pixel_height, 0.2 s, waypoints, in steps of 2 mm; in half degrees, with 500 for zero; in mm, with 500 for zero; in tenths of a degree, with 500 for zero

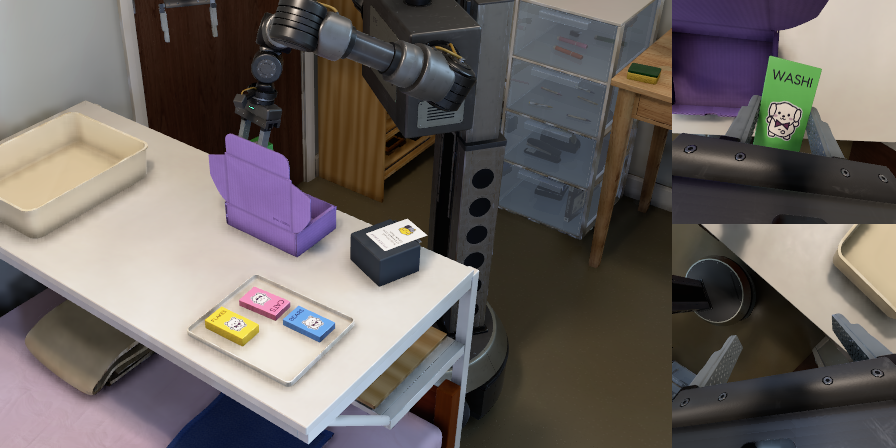R -367 986 2230, 7 96 -26, -97 0 -26, 110. L -201 1150 1940, -21 96 -20, -70 0 72, 53. Base. Camera 2124, 0 58 82, 100 0 0

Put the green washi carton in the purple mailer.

R190034569500501500500 L284167480498483500498 B500500500
